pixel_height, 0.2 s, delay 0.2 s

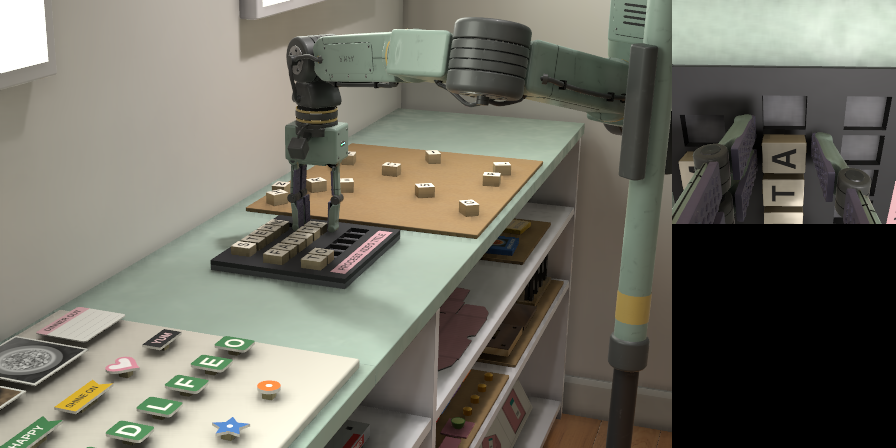R -28 509 1643, 0 100 0, 93 0 -37, 39. Base. Camera 547, 0 30 95, 100 0 0

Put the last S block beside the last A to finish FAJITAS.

R320200062500509500500 B500500500
